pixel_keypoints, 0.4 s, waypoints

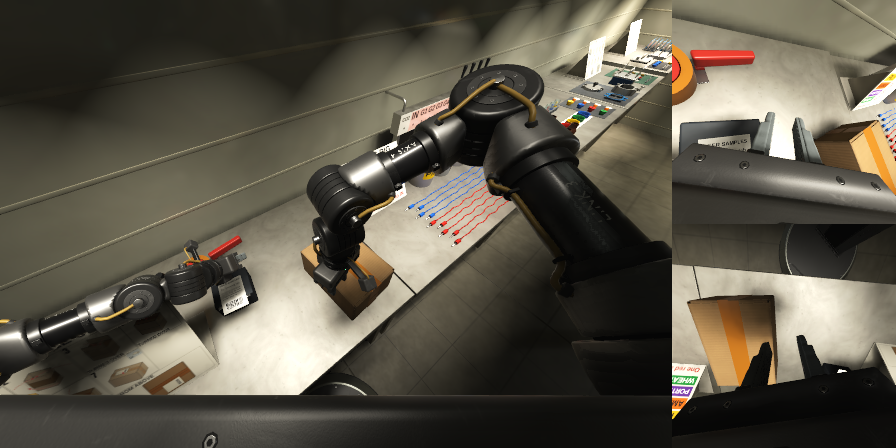R 3 146 554, 0 64 77, -58 62 -52, 36. L -314 110 717, 13 -13 98, 92 -34 -17, 26. Base. Head 0 50. Camera 785, 0 -64 -77

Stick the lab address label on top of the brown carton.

R501547501506573501494598500 L391618466414570459406584467 B499500500 E499500
